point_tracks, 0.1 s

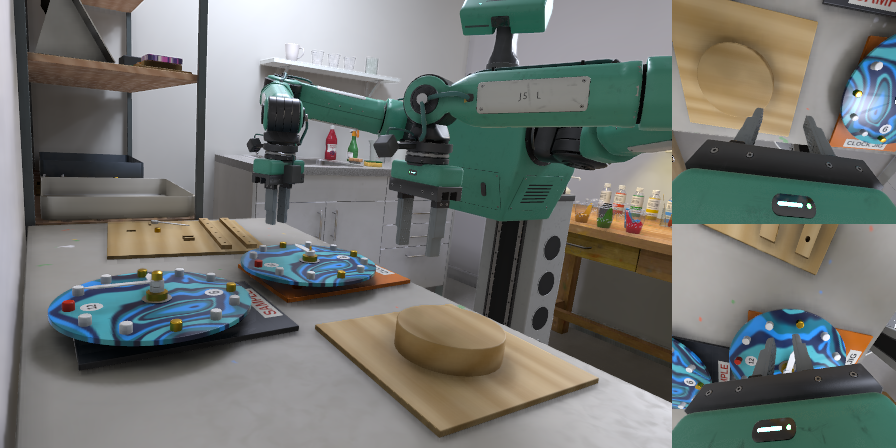R -124 -13 970, -9 98 19, 55 -11 83, 25. L 124 28 709, -8 98 20, -50 -21 84, 60. Base. Camera 292, 8 -98 -19
0: (279.1, 158.9, 0.947)
1: (268.3, 217.7, 0.951)
2: (282.4, 215.5, 0.988)
10: (425.4, 162.7, 0.686)
11: (400.0, 235.4, 0.743)
12: (434.2, 248.2, 0.676)
base: (0.000, 0.000, 0.000)

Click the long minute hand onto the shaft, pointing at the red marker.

0: (262.0, 156.7, 0.983)
1: (251.9, 213.5, 0.986)
2: (264.9, 211.3, 1.025)
10: (425.5, 163.1, 0.686)
11: (400.2, 235.9, 0.743)
12: (434.4, 248.7, 0.676)
